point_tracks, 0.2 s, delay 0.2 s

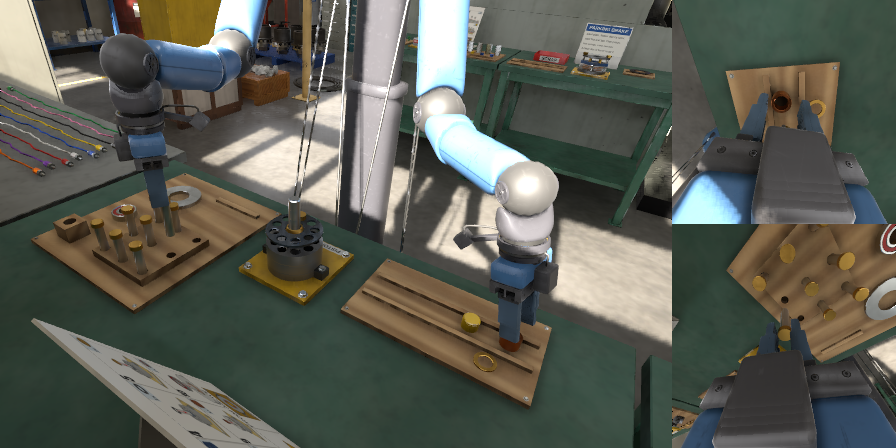R -312 -49 714, -5 84 55, -44 -51 74, 21. L 285 156 638, 12 92 38, -74 34 -58, 44. Base. Camera 516, 5 -83 -55
0: (143.2, 129.2, 0.648)
1: (158.7, 200.4, 0.699)
2: (156.0, 189.8, 0.729)
10: (521.1, 254.7, 0.593)
11: (506.8, 332.8, 0.620)
12: (526.5, 313.1, 0.657)
base: (0.000, 0.000, 0.000)

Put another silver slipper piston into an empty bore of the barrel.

0: (183.7, 113.3, 0.653)
1: (193.6, 183.4, 0.708)
2: (194.0, 178.4, 0.725)
10: (521.3, 254.7, 0.593)
11: (506.9, 332.8, 0.620)
12: (526.7, 313.0, 0.657)
